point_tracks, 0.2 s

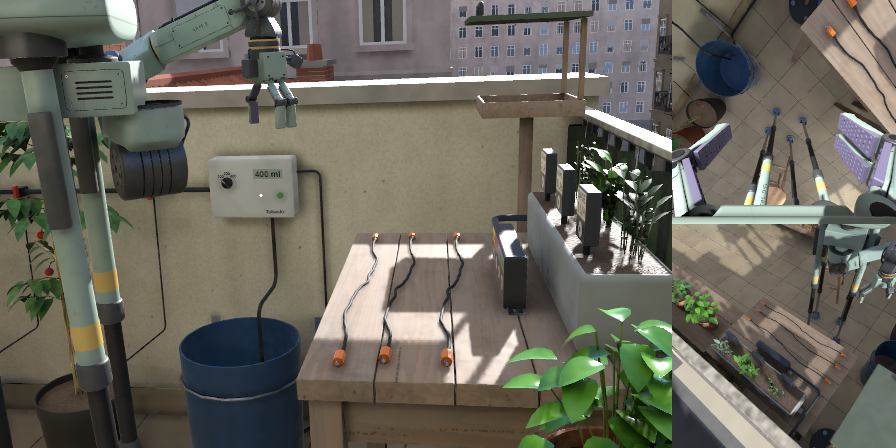R -137 -203 1396, 4 97 26, 57 19 -80, 120. Base. Camera 401, -4 -97 -25
0: (264.7, 65.1, 1.366)
1: (252.6, 122.4, 1.452)
2: (286.2, 127.1, 1.340)
base: (0.000, 0.000, 0.000)

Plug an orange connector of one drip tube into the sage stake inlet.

hold
